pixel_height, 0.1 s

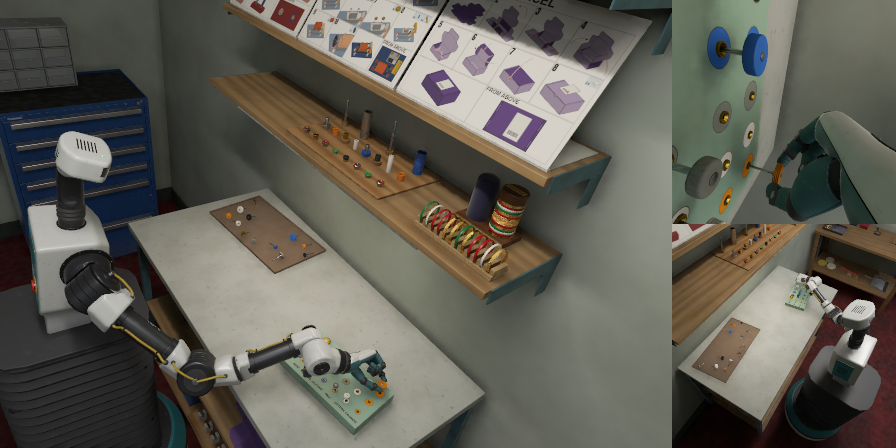R 271 1115 867, 76 54 -35, 43 -3 90, 10, tips 15 29 124, 16 63 125, 7 44 67, -10 41 60, -22 40 54. Base. Camera 1189, 7 57 82, 99 -13 0

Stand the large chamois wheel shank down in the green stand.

R379383067500500500490t500503499i500496499m500500500r500499501l500500500 B500500500
